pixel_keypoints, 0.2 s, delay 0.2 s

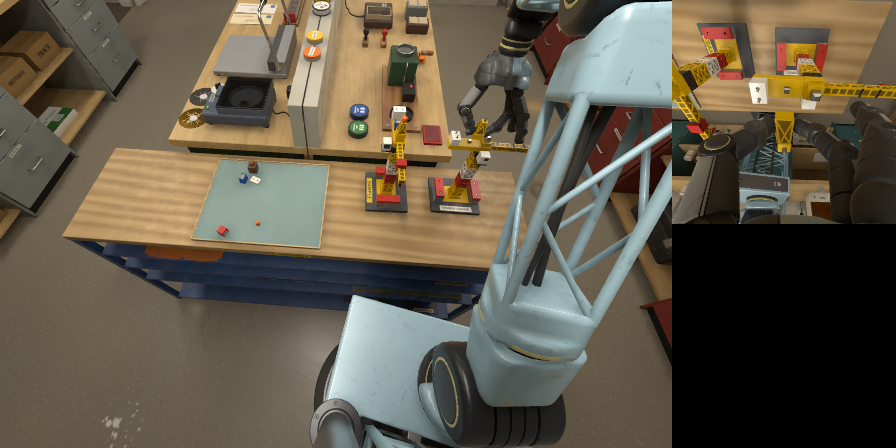R 379 -253 755, -4 70 72, 99 10 -5, 20, tips 0 -23 176, 30 95 176, 0 21 178, -30 94 176. Base. Camera 1698, 0 -49 -87

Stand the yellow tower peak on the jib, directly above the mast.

R681281514654352512664352513t500511495i500501500m500482493r500500500
